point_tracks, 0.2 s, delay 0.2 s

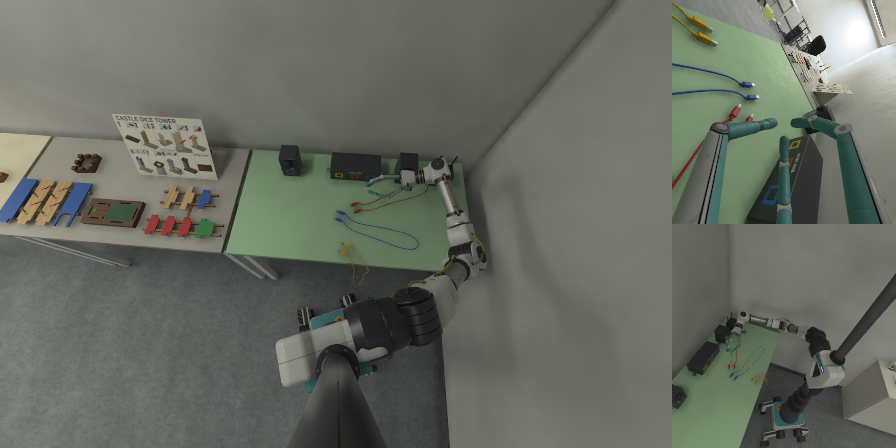R 151 -166 1122, -92 14 36, -18 -98 -8, 24, tips 0 -18 200, 16 9 200, -16 10 200. Base. Camera 1098, -1 -40 -92
0: (395.1, 180.9, 1.078)
1: (369.2, 191.1, 1.123)
2: (367.6, 181.5, 1.120)
3: (0.000, -0.018, 0.200)
4: (0.016, 0.009, 0.200)
5: (-0.016, 0.010, 0.200)
base: (0.000, 0.000, 0.000)

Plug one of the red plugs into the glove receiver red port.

0: (394.8, 187.7, 1.129)
1: (370.0, 197.3, 1.174)
2: (368.4, 188.2, 1.170)
4: (0.015, 0.009, 0.200)
5: (-0.015, 0.009, 0.200)
